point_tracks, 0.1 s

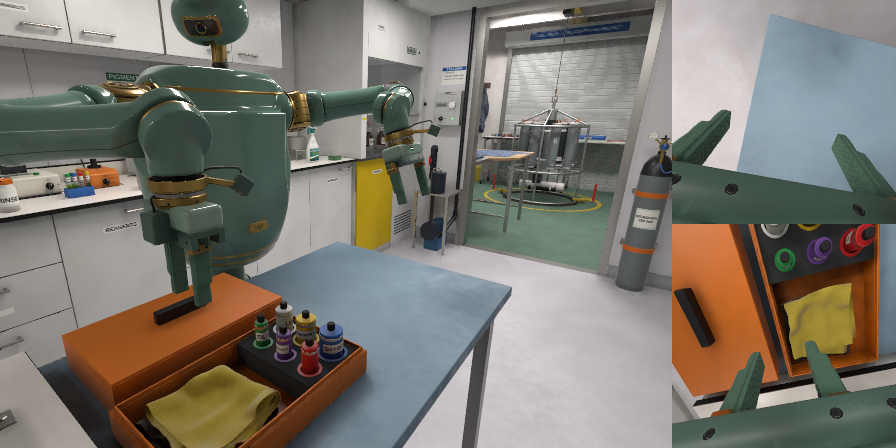R -194 87 499, 0 96 28, 78 18 -60, 45. L 188 -71 899, 27 96 7, -62 23 -75, 110. Base. Camera 391, 0 -96 -29
0: (179.5, 200.8, 0.465)
1: (177.0, 281.6, 0.518)
2: (203.8, 295.4, 0.479)
10: (400.3, 145.2, 0.890)
11: (399.9, 198.6, 0.850)
12: (424.8, 189.3, 0.948)
base: (0.000, 0.000, 0.000)

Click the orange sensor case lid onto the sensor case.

0: (173.6, 194.2, 0.508)
1: (171.8, 269.0, 0.562)
2: (196.0, 281.0, 0.524)
10: (400.3, 145.2, 0.890)
11: (400.0, 198.6, 0.850)
12: (424.9, 189.3, 0.948)
